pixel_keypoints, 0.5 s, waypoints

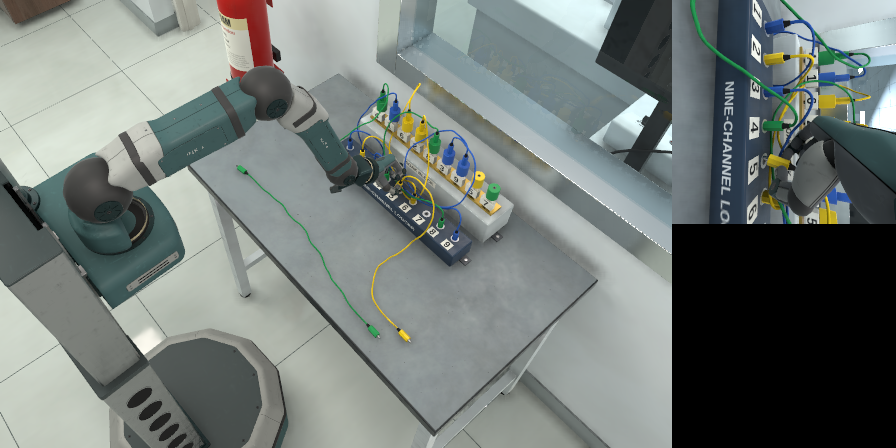R 174 -99 1582, 64 57 51, 34 -81 47, 2, tips 17 34 106, 18 57 108, 7 45 63. Base. Camera 2125, -1 -57 -82

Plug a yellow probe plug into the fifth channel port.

R544399500570446501572440499t501507497i501493496m500500500 B500500500
